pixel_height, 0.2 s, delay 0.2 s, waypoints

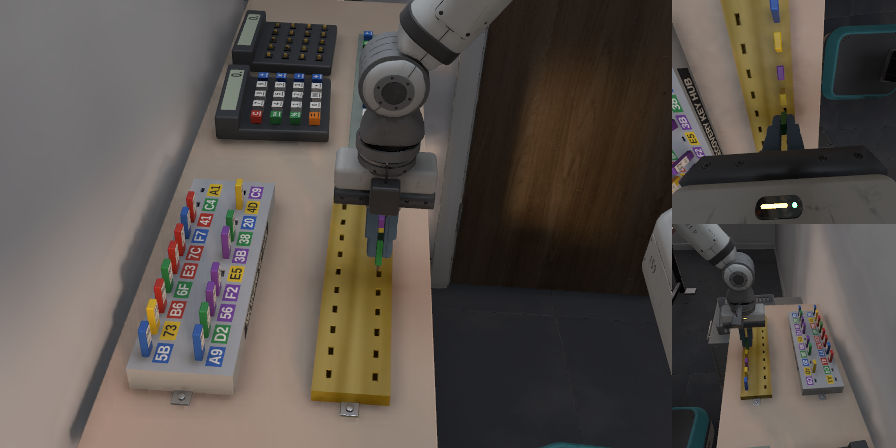R 68 605 736, 0 100 0, 100 0 -6, 7. Camera 636, 2 62 79, 100 -3 0

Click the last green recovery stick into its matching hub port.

R325198074500500500493
